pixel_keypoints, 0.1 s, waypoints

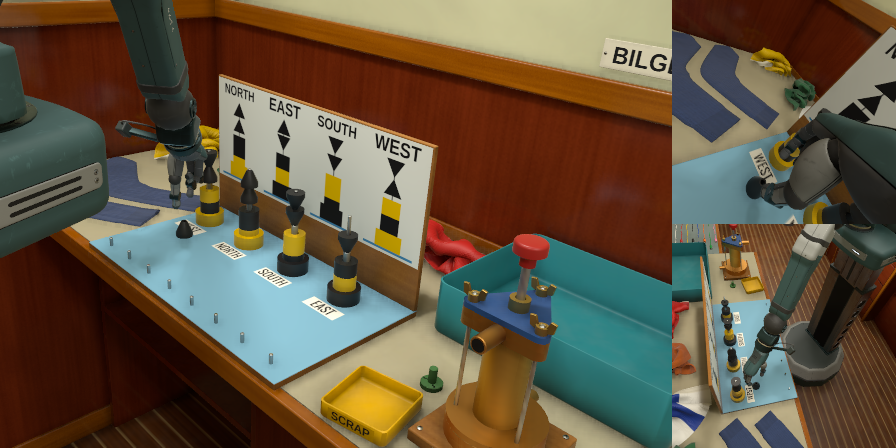R -286 -53 1260, -18 88 43, 25 -39 89, 25, tips 15 19 124, 15 74 126, 7 44 74. Camera 1400, 6 -91 -41

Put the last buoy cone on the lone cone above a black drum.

R353388508343482510353471506t500500500i501500500m500500500
